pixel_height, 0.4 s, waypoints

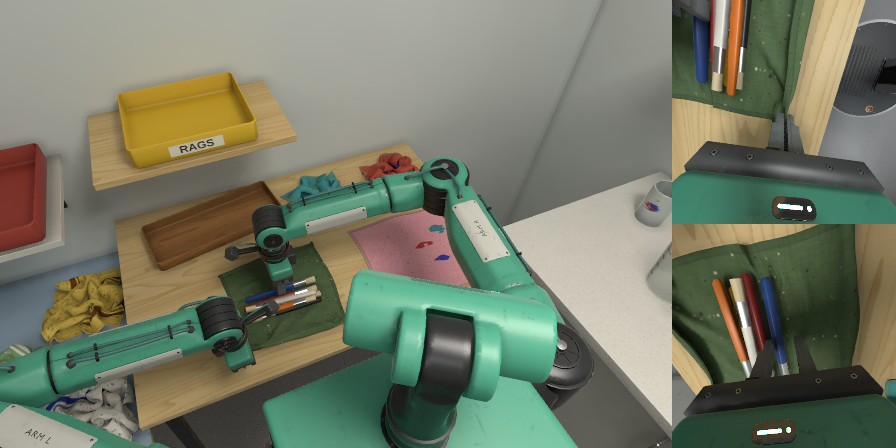R -133 895 610, -1 100 0, -39 -1 92, 30. L -189 897 435, 6 98 21, 38 17 -91, 3. Base. Camera 921, 0 74 67, 100 -1 0

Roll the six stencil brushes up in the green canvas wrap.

R278284019500500500499 L245351024500500500501
